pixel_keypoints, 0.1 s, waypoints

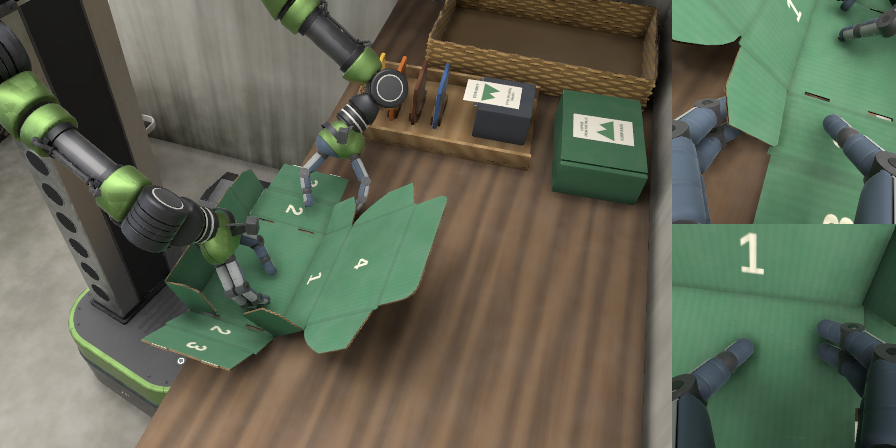R -122 100 1049, 56 69 46, -18 65 -74, 56, tips 0 -36 144, 12 36 146, -12 37 146. L -7 -40 1158, -14 99 -5, -99 -14 6, 70, tips 0 44 145, 12 -43 147, -12 -42 147. Base. Camera 1687, 0 -67 -74

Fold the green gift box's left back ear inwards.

R383520508433568509420618505t500498501i500500500m500500500 L493364491458453491508465492t500500500i500501500 B500500500
